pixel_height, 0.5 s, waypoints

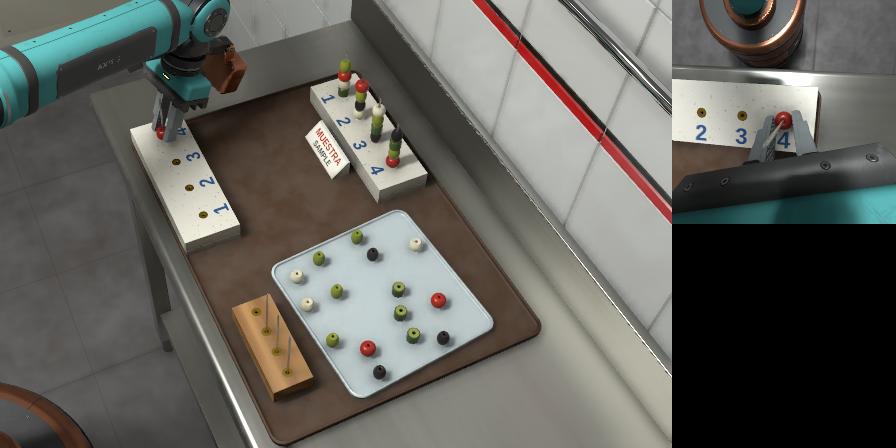R -226 1074 1014, -27 93 -24, -68 0 74, 22. Camera 1132, 4 79 61, 100 -5 0

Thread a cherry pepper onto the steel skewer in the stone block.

R164129057500500500510
